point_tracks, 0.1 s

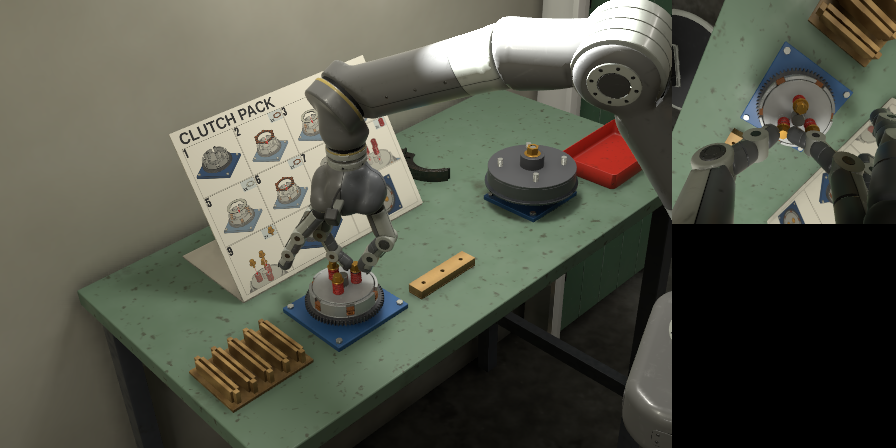R 29 54 1369, 7 83 55, -95 -11 30, 7, tips 0 -17 176, 30 105 171, 0 13 177, -30 105 171. Base. Camera 897, -7 -83 -55
0: (348.5, 192.7, 1.303)
1: (361.8, 258.9, 1.365)
2: (345.2, 256.7, 1.373)
3: (0.000, -0.017, 0.176)
4: (0.030, 0.105, 0.171)
5: (0.000, 0.013, 0.177)
6: (-0.030, 0.105, 0.171)
base: (0.000, 0.000, 0.000)

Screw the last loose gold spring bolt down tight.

0: (348.3, 192.7, 1.303)
1: (358.0, 260.2, 1.363)
2: (348.9, 255.4, 1.376)
3: (0.000, -0.008, 0.171)
4: (0.030, 0.098, 0.175)
5: (0.000, 0.001, 0.172)
6: (-0.030, 0.097, 0.175)
